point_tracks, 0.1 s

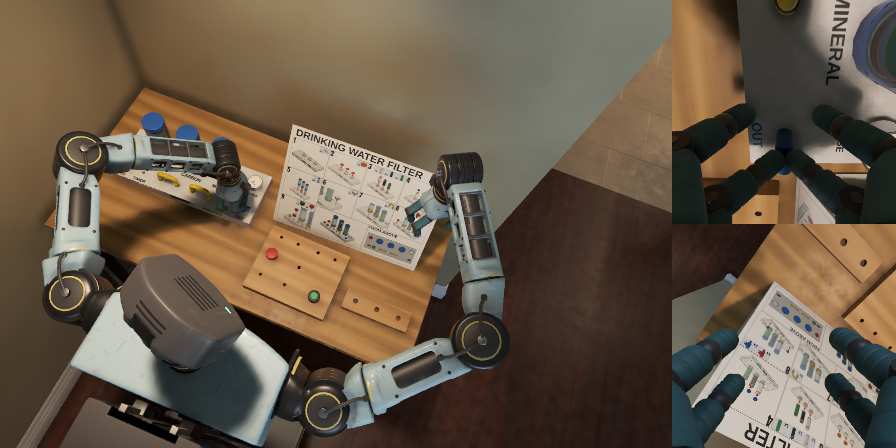R 211 -7 1136, -7 41 91, -95 26 -19, 60, tips 19 -38 131, 19 38 131, -19 38 131, -19 -38 131. L -271 -60 1382, -6 41 91, 34 -85 41, 37, tips 18 26 131, 19 -27 132, -19 -7 129, -19 9 131. Base. Camera 1322, 8 -41 -91
0: (444.2, 195.1, 1.027)
1: (446.0, 215.2, 1.144)
2: (413.3, 224.5, 1.128)
3: (0.019, -0.038, 0.131)
4: (0.019, 0.038, 0.131)
5: (-0.019, 0.038, 0.131)
6: (-0.019, -0.038, 0.131)
10: (229.3, 179.2, 1.273)
11: (239.6, 192.4, 1.394)
12: (230.7, 209.7, 1.370)
13: (0.018, 0.026, 0.131)
14: (0.019, -0.027, 0.132)
15: (-0.019, -0.007, 0.129)
16: (-0.019, 0.009, 0.131)
base: (0.000, 0.000, 0.000)

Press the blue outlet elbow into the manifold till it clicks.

0: (444.2, 193.6, 1.030)
1: (446.0, 214.0, 1.146)
2: (413.6, 223.2, 1.131)
6: (-0.019, -0.039, 0.131)
10: (230.3, 179.9, 1.278)
11: (239.4, 193.2, 1.398)
12: (230.6, 210.3, 1.375)
14: (0.019, -0.026, 0.132)
15: (-0.019, -0.002, 0.131)
16: (-0.019, 0.007, 0.132)
